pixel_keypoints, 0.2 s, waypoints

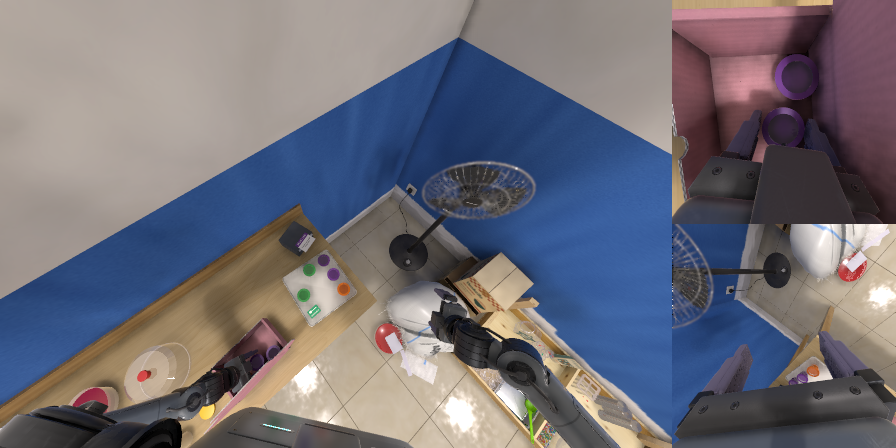R 313 261 693, 7 -1 100, -16 99 2, 94. L -305 534 866, 35 18 92, 52 78 -35, 62. Base. Head 10 66. Camera 1046, 0 -41 -91

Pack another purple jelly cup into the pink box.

R617651499603597499596651500 L394727483423721486415690486 B500500500 E504500
